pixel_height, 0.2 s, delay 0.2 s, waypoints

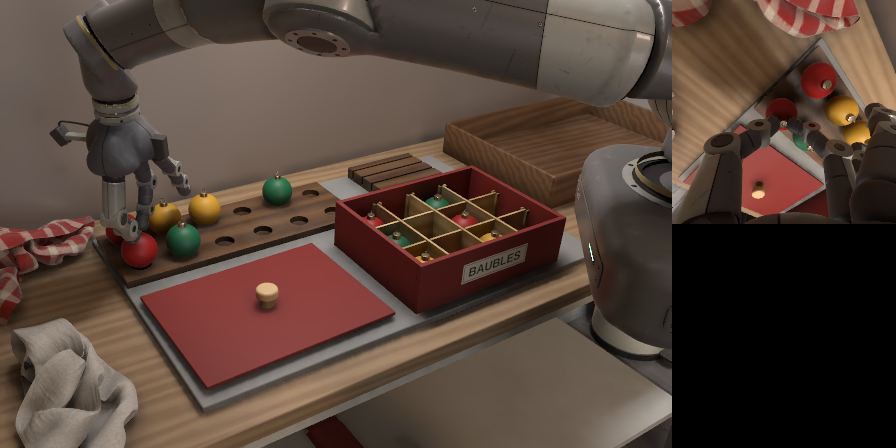R -279 532 925, 2 100 8, 22 -8 97, 8, tips 0 -17 176, 30 109 168, 0 14 178, -30 110 168. Base. Camera 628, 2 49 87, 100 -3 0

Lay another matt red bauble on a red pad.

R138204125500500500492t500503499i500500500m500496498r500500500 B500500501
